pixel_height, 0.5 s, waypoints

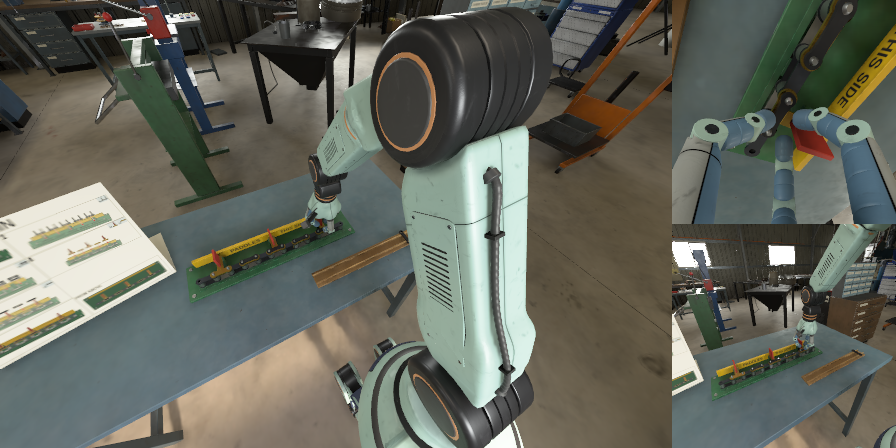R -42 574 449, -9 99 11, -46 -14 88, 20, tips 0 -18 146, 15 9 147, -15 9 147. Base. Head -28 52. Camera 642, 0 79 62, 100 0 0

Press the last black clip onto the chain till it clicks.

R332214117498518501502t500500500i501500500m499500500
